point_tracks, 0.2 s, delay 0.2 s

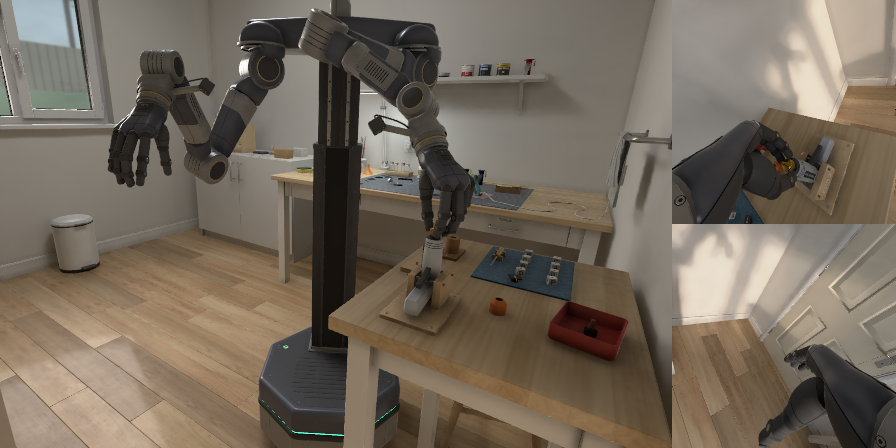R -357 -97 724, -3 96 28, -4 28 -96, 96, tips 15 -12 123, 21 106 124, 4 106 125, -13 107 122, -28 104 102. L 177 5 660, -4 96 29, -37 -28 88, 18, tips 15 -30 124, 23 -63 126, 6 -63 125, -10 -40 66, -21 -39 59. Base. Camera 335, 3 -96 -28
0: (144.9, 109.2, 0.690)
1: (166.5, 169.2, 0.779)
2: (135.6, 178.5, 0.668)
3: (0.015, -0.012, 0.123)
4: (0.021, 0.106, 0.124)
5: (0.004, 0.106, 0.125)
6: (-0.013, 0.107, 0.122)
7: (-0.028, 0.104, 0.102)
10: (442.8, 157.9, 0.625)
11: (428.3, 222.8, 0.677)
12: (441.3, 229.0, 0.643)
13: (0.015, -0.030, 0.124)
14: (0.023, -0.063, 0.126)
15: (0.006, -0.063, 0.125)
16: (-0.010, -0.040, 0.066)
17: (-0.021, -0.039, 0.059)
base: (0.000, 0.000, 0.000)

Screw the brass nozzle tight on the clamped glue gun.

0: (144.8, 109.5, 0.690)
1: (166.4, 169.4, 0.779)
2: (135.6, 178.9, 0.668)
10: (442.4, 158.0, 0.624)
11: (429.7, 224.7, 0.666)
12: (439.6, 227.4, 0.652)
13: (0.016, -0.040, 0.122)
14: (0.023, -0.056, 0.124)
15: (0.006, -0.057, 0.124)
